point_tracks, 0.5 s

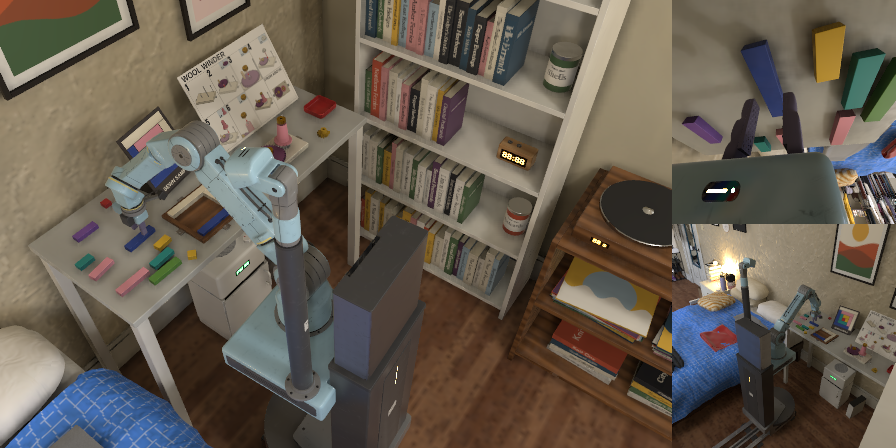R -576 18 1814, 2 68 74, 83 40 -39, 29. Base. Camera 1393, -1 -68 -73
0: (130.7, 200.6, 1.725)
1: (135.5, 225.7, 1.823)
2: (147.2, 232.3, 1.804)
base: (0.000, 0.000, 0.000)

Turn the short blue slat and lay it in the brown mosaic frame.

0: (129.9, 203.1, 1.730)
1: (134.3, 228.0, 1.827)
2: (146.1, 234.7, 1.809)
